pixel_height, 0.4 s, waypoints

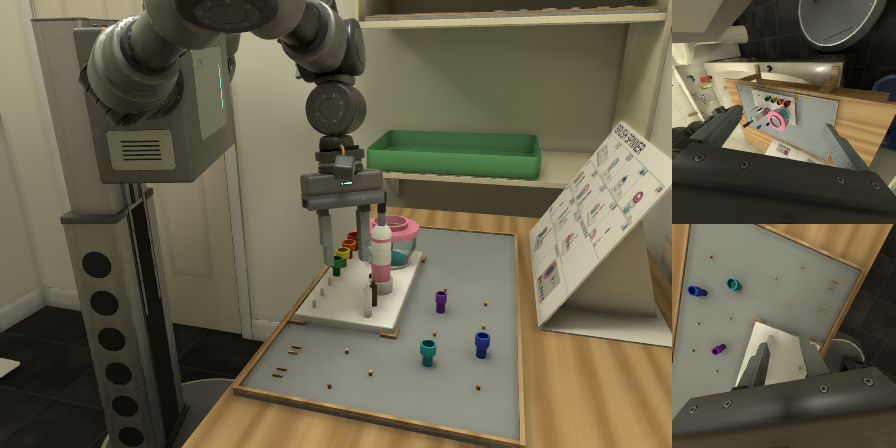R 9 302 689, 4 98 -17, -96 -1 -28, 42. L -47 109 1209, -7 80 -59, 53 53 66, 110. Base. Camera 440, -1 35 94, 100 2 0

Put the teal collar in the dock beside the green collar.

R427319079491507497500 L316085331 B500500500
